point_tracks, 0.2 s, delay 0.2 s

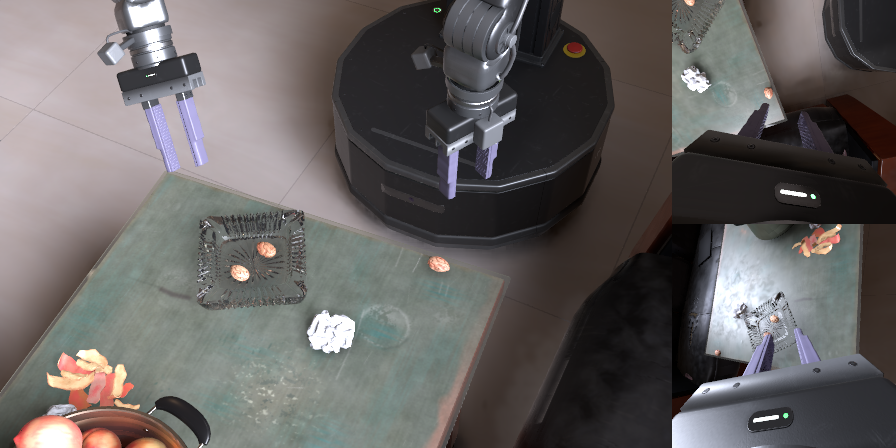R -219 -94 1297, 25 94 24, -92 16 36, 36. L 178 -64 1226, 5 62 78, 83 -46 31, 52. Camera 1543, -5 -62 -78
0: (160.0, 78.1, 1.269)
1: (201.5, 155.0, 1.287)
2: (168.2, 162.1, 1.307)
10: (470.2, 113.7, 1.132)
11: (485.0, 164.9, 1.237)
12: (443.8, 188.0, 1.215)

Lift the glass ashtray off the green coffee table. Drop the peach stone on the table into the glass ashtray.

0: (154.9, 123.2, 1.285)
1: (199.3, 196.3, 1.285)
2: (166.0, 207.6, 1.302)
10: (453.3, 146.3, 1.152)
11: (463.5, 190.5, 1.262)
12: (433.1, 221.4, 1.230)
